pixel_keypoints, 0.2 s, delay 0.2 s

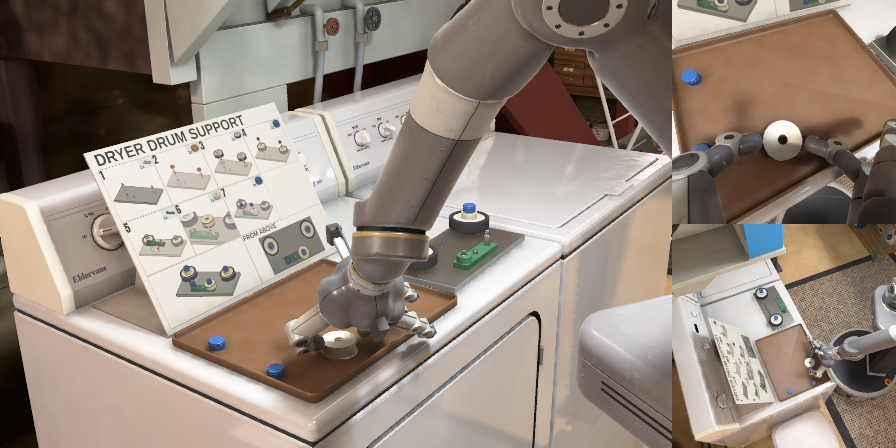R 6 160 1161, -20 55 81, 91 -20 36, 52, tips 0 -39 161, 30 124 157, 0 36 163, -30 125 157. Camera 579, -3 -94 -35

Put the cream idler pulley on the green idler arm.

R523607500483676502523660499t500505497i500500500m500495497r500500500
